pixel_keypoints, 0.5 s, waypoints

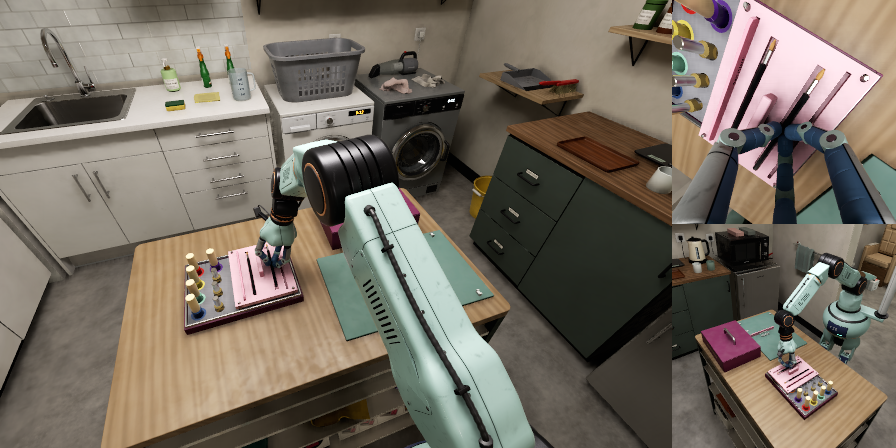R -176 104 876, -26 78 57, 91 0 42, 3, tips 0 -12 146, 7 6 145, -6 6 145. Base. Head -34 41. Camera 724, 0 -75 -66

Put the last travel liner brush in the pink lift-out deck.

R442507505433555506438556503t500504498i497497498m503496498 B500500500
